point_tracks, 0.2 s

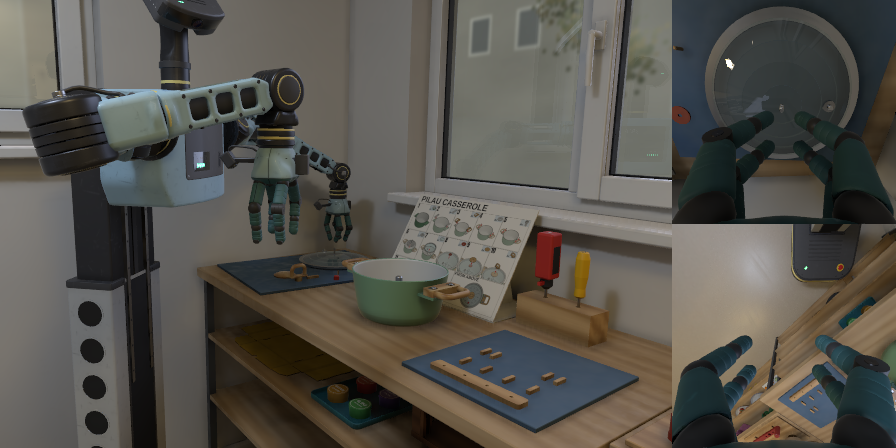R -97 10 889, -2 99 16, 17 -16 97, 65, tips 19 -41 131, 19 40 131, -19 40 131, -19 -40 131. L 6 44 1876, -1 99 17, -53 -14 84, 20, tips 19 18 131, 19 -18 131, -19 -18 131, -19 18 131. Base. Camera 446, 1 -99 -16
0: (275.0, 154.9, 0.870)
1: (267.5, 234.0, 0.848)
2: (282.2, 225.2, 0.930)
3: (0.019, -0.041, 0.131)
4: (0.019, 0.040, 0.131)
5: (-0.019, 0.040, 0.131)
6: (-0.019, -0.040, 0.131)
10: (336.9, 201.0, 1.856)
11: (333.6, 234.9, 1.893)
12: (339.8, 236.8, 1.859)
13: (0.019, 0.018, 0.131)
14: (0.019, -0.018, 0.131)
15: (-0.019, -0.018, 0.131)
16: (-0.019, 0.018, 0.131)
base: (0.000, 0.000, 0.000)

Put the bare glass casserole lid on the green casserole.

0: (275.0, 154.9, 0.870)
1: (267.5, 233.9, 0.848)
2: (282.2, 225.2, 0.930)
4: (0.019, 0.041, 0.131)
5: (-0.019, 0.041, 0.131)
10: (337.5, 202.5, 1.857)
11: (334.1, 236.3, 1.894)
12: (340.4, 238.3, 1.860)
13: (0.019, 0.019, 0.132)
14: (0.019, -0.019, 0.131)
16: (-0.019, 0.019, 0.131)
